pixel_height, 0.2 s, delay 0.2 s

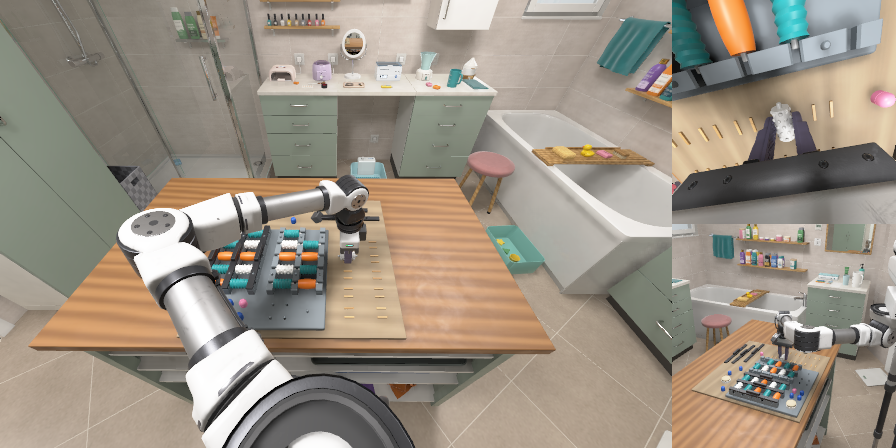R 34 562 446, 0 100 0, 0 0 100, 24. Base. Camera 589, 0 70 71, 100 0 0

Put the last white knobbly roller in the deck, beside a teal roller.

R345247051500500498476
